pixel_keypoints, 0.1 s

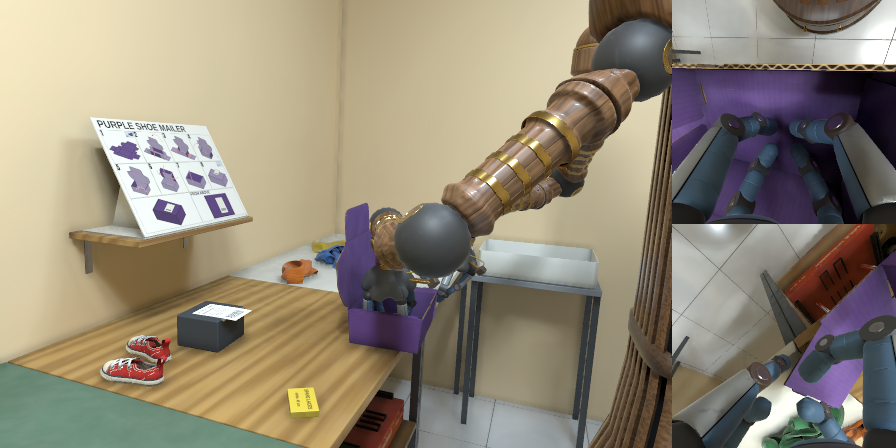R 314 221 1510, -33 91 24, -89 -38 25, 15, tips 0 0 179, 34 0 132, 0 34 132, -34 0 132. L 136 256 1256, 7 90 43, 43 36 -82, 28, tips 0 24 178, 25 0 179, 0 -24 179, -25 0 179. Base. Camera 471, 3 -99 -16

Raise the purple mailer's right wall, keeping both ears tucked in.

R611548502602605501589596503t500500500i500500500m500500500r500500500 L551596500559664496546646504t500511505i500500500m500500500r492505504 B500500500
